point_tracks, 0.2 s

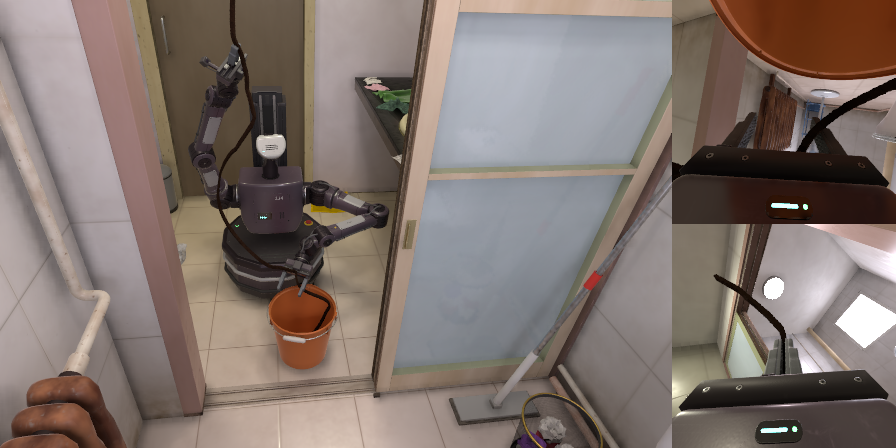R -295 -518 1266, 34 -25 -90, -41 83 -39, 4. L -183 262 1702, -32 81 -49, 95 27 -18, 78. Camera 1556, 4 -83 -56
0: (229.7, 70.0, 1.375)
1: (236.8, 44.0, 1.271)
2: (232.7, 49.4, 1.262)
10: (299.7, 263.2, 1.761)
11: (300.2, 292.9, 1.694)
12: (277.3, 285.6, 1.711)

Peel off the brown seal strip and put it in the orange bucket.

0: (220.1, 69.4, 1.378)
1: (225.4, 43.4, 1.273)
2: (221.7, 47.9, 1.265)
10: (306.8, 261.5, 1.758)
11: (306.3, 291.2, 1.686)
12: (282.1, 282.0, 1.710)
